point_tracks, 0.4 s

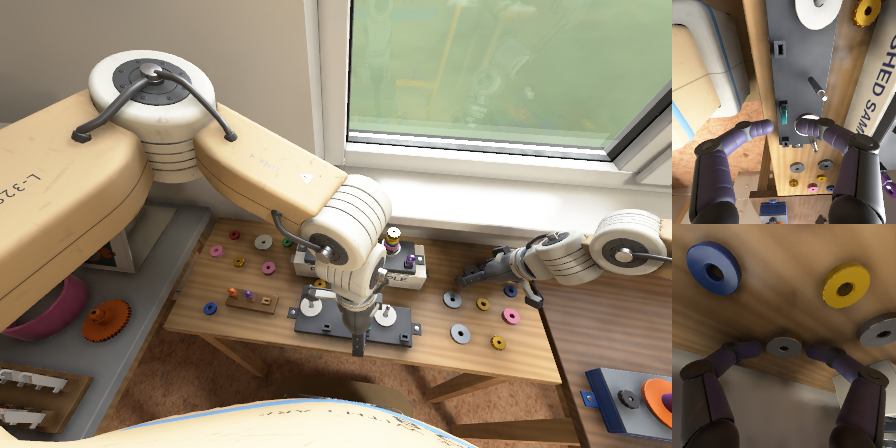R 323 116 645, -18 27 94, -89 36 -28, 46, tips 0 -31 130, 0 31 130. L 50 188 506, 13 61 78, 14 -79 59, 23, tips 0 20 130, 0 -19 131. Base. Camera 584, 0 -61 -79
0: (509.7, 265.3, 0.531)
1: (480.0, 266.0, 0.654)
2: (459.4, 277.4, 0.636)
3: (0.000, -0.031, 0.130)
4: (0.000, 0.031, 0.130)
10: (357.1, 298.6, 0.412)
11: (362.4, 312.1, 0.519)
12: (360.7, 335.2, 0.493)
13: (0.000, 0.020, 0.130)
14: (0.000, -0.019, 0.131)
base: (0.000, 0.000, 0.000)

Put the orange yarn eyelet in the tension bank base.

0: (509.7, 265.2, 0.531)
1: (480.1, 265.8, 0.654)
2: (459.3, 277.3, 0.636)
4: (0.000, 0.031, 0.131)
10: (305.4, 279.1, 0.411)
11: (318.7, 297.1, 0.518)
12: (314.4, 318.8, 0.493)
13: (0.000, 0.019, 0.130)
14: (0.000, -0.020, 0.131)
